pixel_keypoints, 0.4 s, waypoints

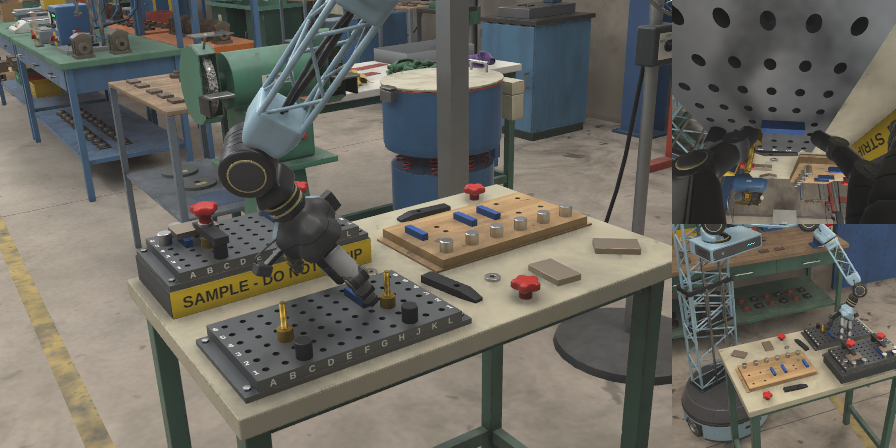R 23 95 1210, 52 67 54, -50 -28 82, 68, tips 0 -46 176, 30 125 157, 0 45 178, -30 125 157. Camera 570, -6 -93 -35

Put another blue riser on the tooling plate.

R485432499534520509512509489t500515500i500500500m500484500r500500500
